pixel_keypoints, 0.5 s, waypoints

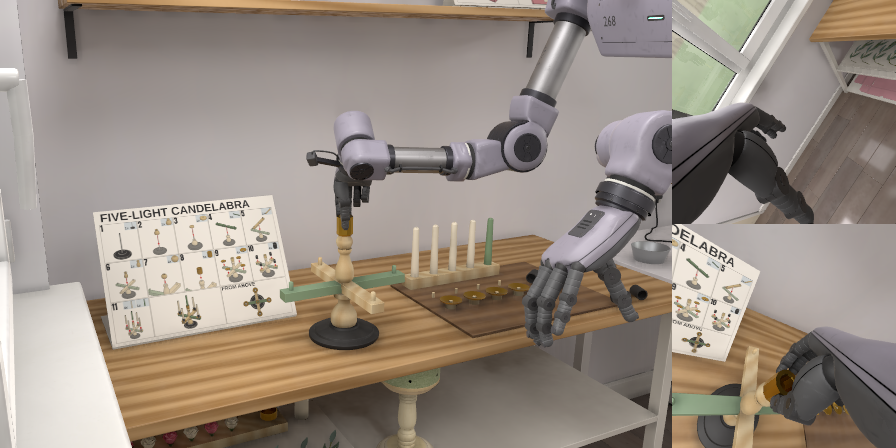R 17 -7 1398, 0 97 26, -2 -26 97, 27, tips 13 25 124, 22 67 124, 5 68 125, -12 43 56, -28 41 50. L 295 117 788, 17 98 12, 98 -18 9, 96, tips 15 12 123, 26 -105 124, 5 -106 125, -16 -106 122, -40 -102 103. Base. Camera 618, 0 -97 -26

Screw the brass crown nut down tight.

R506408501504495507509490495t510537484i499484494m500481491r500499500l500500500 L730498500 B500500500
